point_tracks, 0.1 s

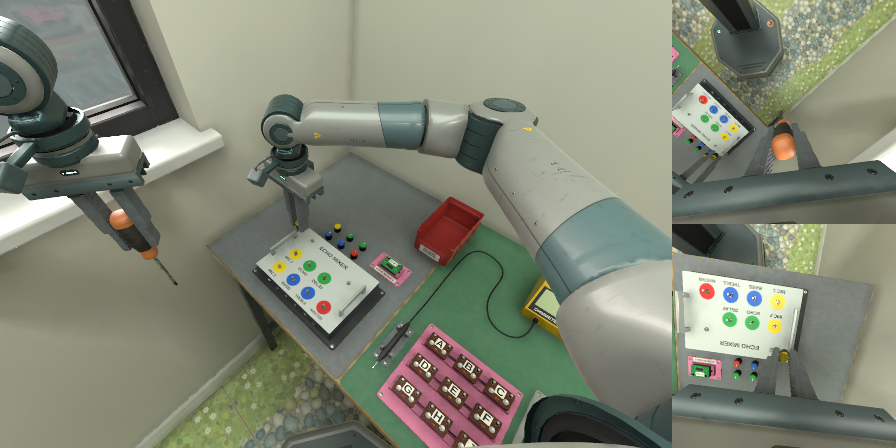R -86 -3 701, 0 66 75, -72 -52 46, 18. L -312 23 472, 0 66 75, -98 16 -14, 29. Base. Head -12 49. Camera 629, 0 -66 -75
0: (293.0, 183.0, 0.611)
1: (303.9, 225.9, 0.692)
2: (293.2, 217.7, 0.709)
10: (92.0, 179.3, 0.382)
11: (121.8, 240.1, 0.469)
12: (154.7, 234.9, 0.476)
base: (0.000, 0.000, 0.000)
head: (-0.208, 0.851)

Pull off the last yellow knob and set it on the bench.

0: (308.5, 173.0, 0.660)
1: (314.5, 212.2, 0.746)
2: (309.0, 208.2, 0.755)
10: (91.5, 179.1, 0.382)
11: (131.3, 238.5, 0.471)
12: (144.8, 236.3, 0.473)
head: (-0.206, 0.851)
